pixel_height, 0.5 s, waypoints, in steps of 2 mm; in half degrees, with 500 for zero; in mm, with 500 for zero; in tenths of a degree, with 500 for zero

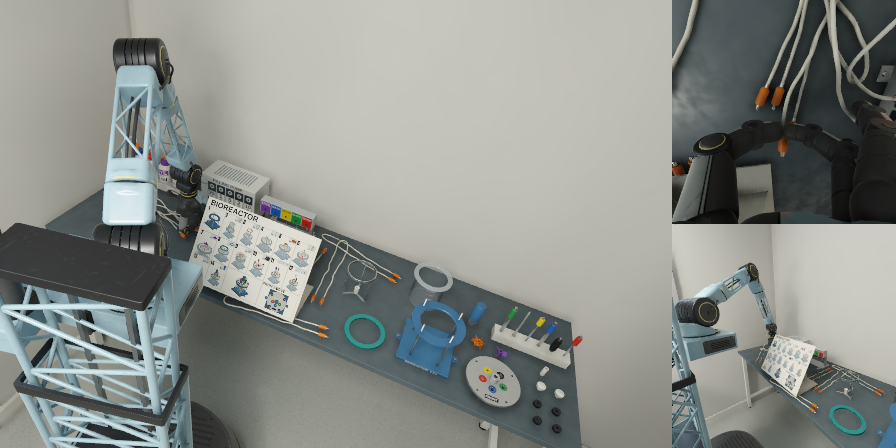R -354 1171 1319, 5 99 11, 39 -12 91, 0, tips 0 -12 158, 30 97 175, 0 9 160, -30 97 175. Base. Camera 2015, 11 62 78, 98 -17 0

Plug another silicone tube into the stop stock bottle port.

R193221434501501500500t500514491i500498501m500477485r500498501 B500500500
